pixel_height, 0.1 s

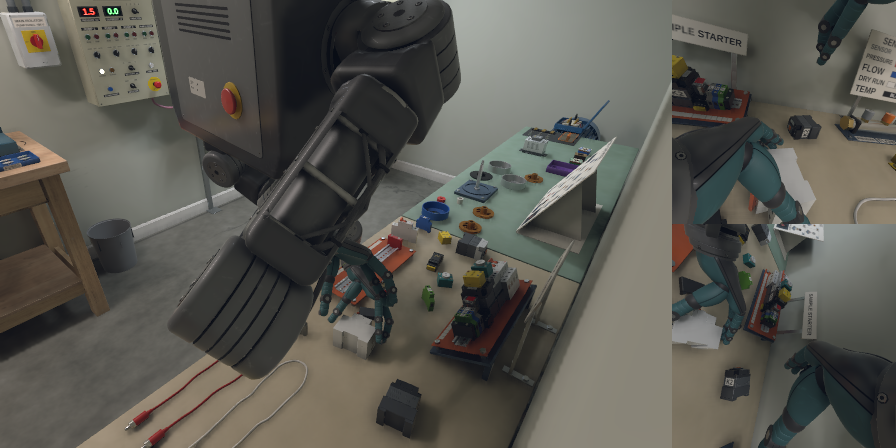R 44 473 515, 16 72 -68, 96 4 28, 96, tips 15 -12 123, 21 106 124, 4 106 125, -13 107 122. L 56 634 616, -34 70 -62, -87 0 49, 96, tips 15 12 123, 21 -106 124, 4 -106 125, -13 -107 122. Base. Camera 687, 1 51 86, 100 -2 0

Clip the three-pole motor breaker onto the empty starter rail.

R355303213t500500500i500500500r500500500 L355330041500500500500t500500500m500500500r500500500 B500500500
